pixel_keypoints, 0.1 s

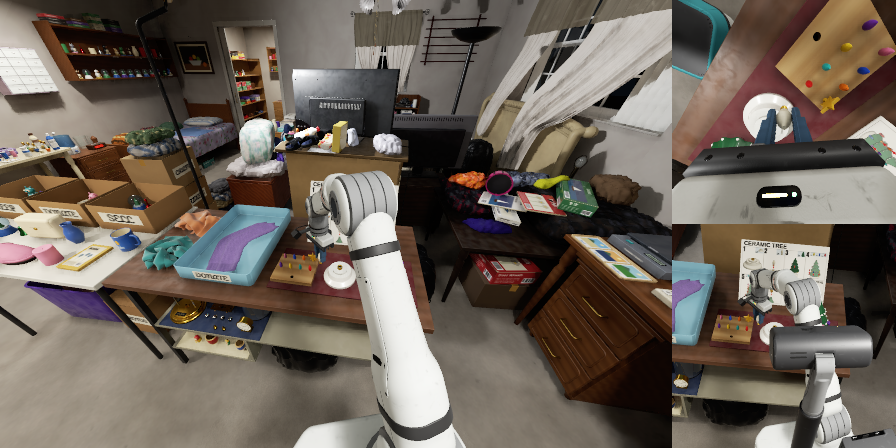R -59 126 856, 0 83 56, -62 -44 65, 21. Camera 715, 0 -82 -57

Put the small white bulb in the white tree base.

R492509503497548513490545494
